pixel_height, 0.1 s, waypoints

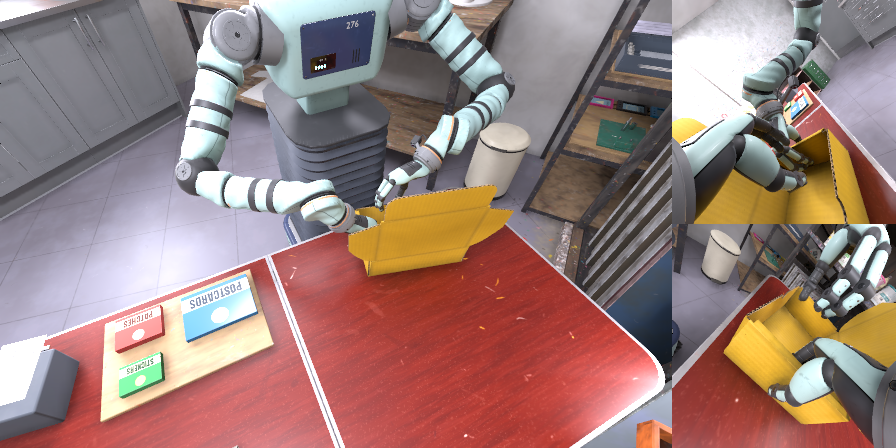R 40 607 470, 0 100 0, 99 0 14, 5, tips 13 28 104, 18 45 106, 4 46 105. L 97 526 526, -31 93 -21, 76 37 53, 40, tips 12 -13 105, 17 -66 105, 3 -66 105. Base. Camera 636, -3 75 66, 100 5 0

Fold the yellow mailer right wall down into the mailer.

R364245028500492500495t502520492i499486494m500495498 L387202110500500500499t500500500i500500500m500500500 B500500500
